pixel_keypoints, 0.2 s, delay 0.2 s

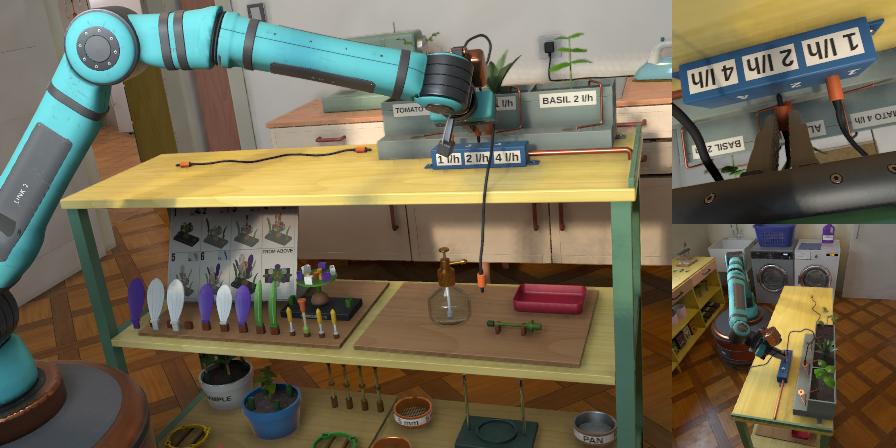R 266 -185 1438, 40 19 90, -91 0 41, 12. Camera 1154, -14 -94 -31

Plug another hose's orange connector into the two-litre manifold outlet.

R623329504644360506633362502
